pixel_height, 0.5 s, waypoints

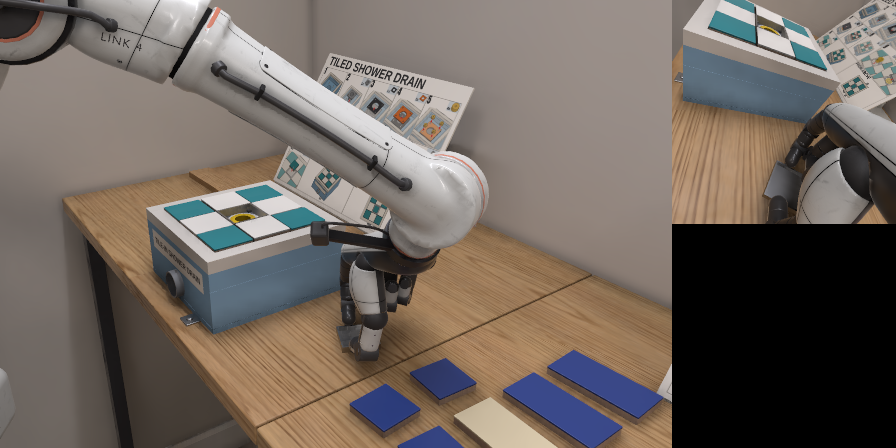R 27 489 715, -14 99 -2, -15 0 99, 25, tips 24 33 155, 24 98 157, 9 61 93, -14 58 83, -30 58 75. Base. Camera 492, 0 41 91, 100 -1 0

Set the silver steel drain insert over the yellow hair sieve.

R349283084500521500486t500505498i501495498m500503497r499503497l500501498
